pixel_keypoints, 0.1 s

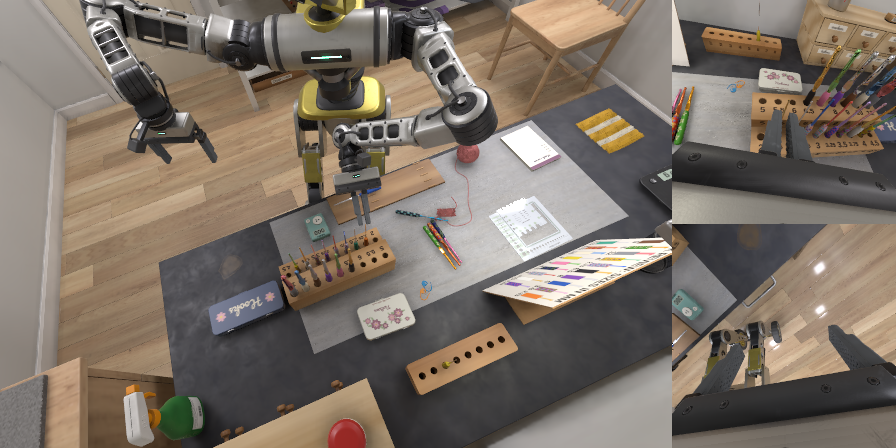R -359 -163 796, 10 48 87, -99 0 12, 110. L 68 -10 798, 19 98 0, -98 19 0, 8. Base. Camera 835, -10 -48 -87

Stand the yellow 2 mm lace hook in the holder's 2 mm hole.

R326344500 L522408448524485448539480448 B500500500
